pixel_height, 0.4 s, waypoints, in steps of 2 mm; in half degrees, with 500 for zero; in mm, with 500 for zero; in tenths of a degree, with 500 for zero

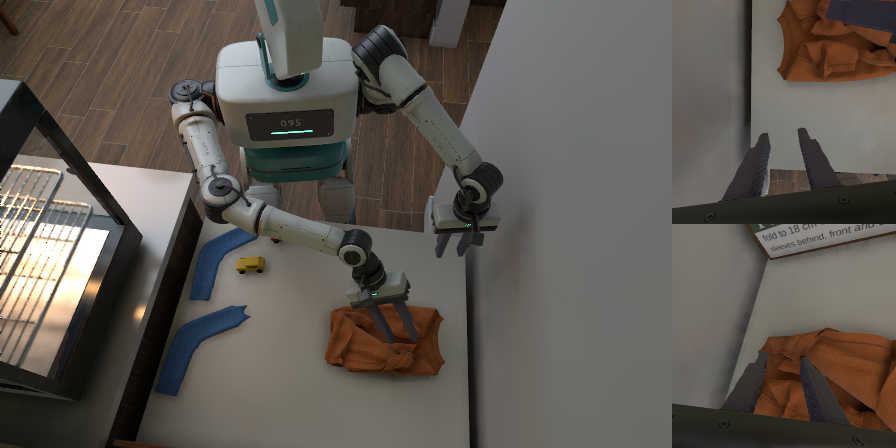R 165 1008 282, 44 76 -48, -86 51 2, 45. L 281 933 463, 0 100 -5, -100 0 -7, 40. Base. Camera 1829, 1 87 50, 100 -1 0

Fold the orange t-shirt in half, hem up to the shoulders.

R337319435537502540500
